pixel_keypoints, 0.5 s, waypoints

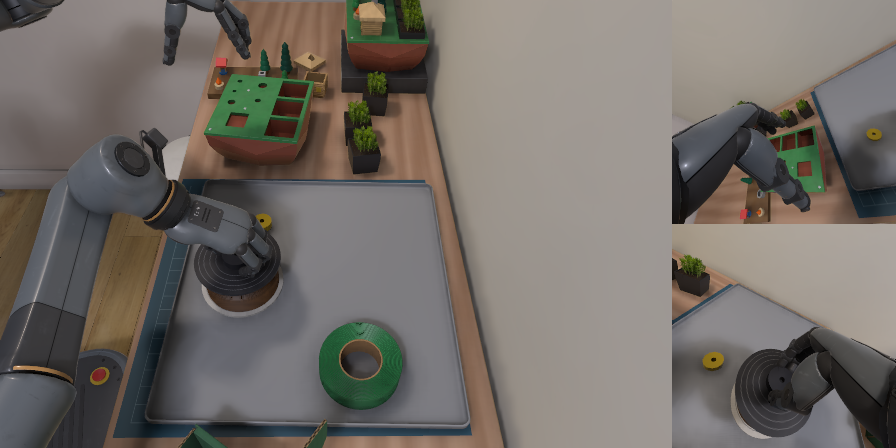R -147 39 731, 1 51 86, 99 12 -9, 36, tips 17 18 123, 26 71 124, 6 72 124, -14 65 121. L -206 -273 782, -2 65 76, -96 20 -19, 96, tips 17 13 122, 29 -106 123, 6 -107 125, -18 -107 121. Camera 670, 2 -65 -76

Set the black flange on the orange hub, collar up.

R385483515389542512415548513t502519496i499488497m500493498r500500500 L355134500
